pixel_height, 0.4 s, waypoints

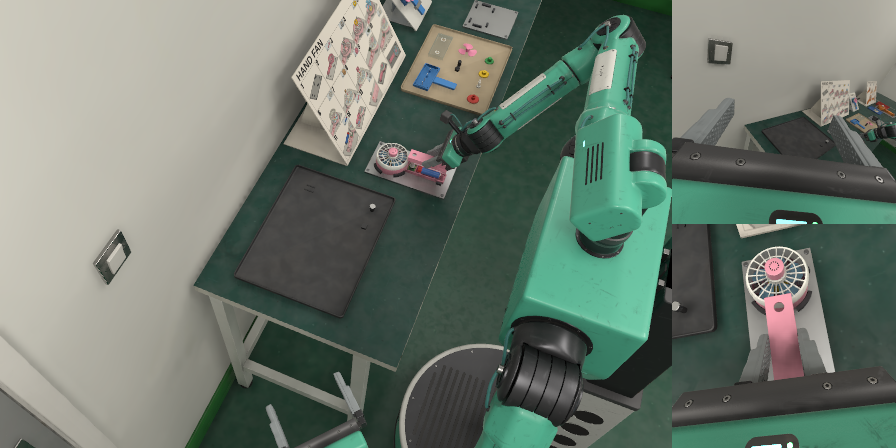R 277 1446 1150, -56 79 25, 40 -1 92, 31. L -37 1050 342, -41 7 91, 90 -13 41, 110. Base. Camera 1526, 1 84 54, 100 -1 0

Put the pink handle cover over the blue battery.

R428161066500500500470 L305396476 B500500500
